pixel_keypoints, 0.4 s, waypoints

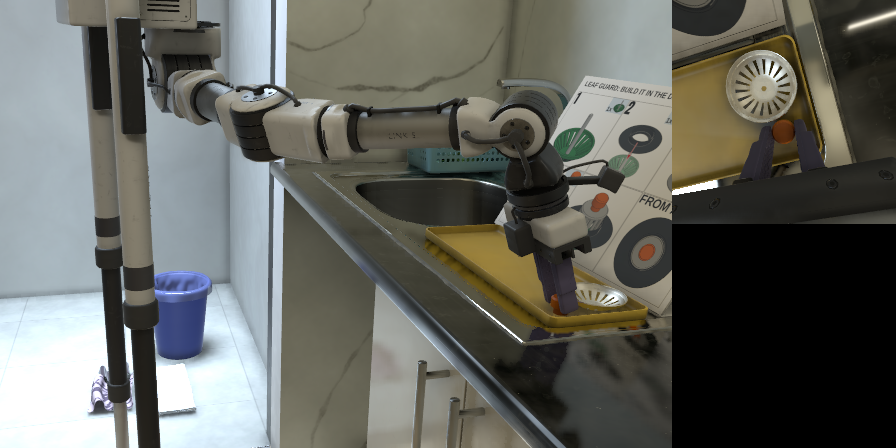R 275 89 861, 29 90 33, 23 27 -93, 25. Base. Camera 1196, 4 -96 -28

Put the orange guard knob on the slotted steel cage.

R703453495717582482725590509 B500500500
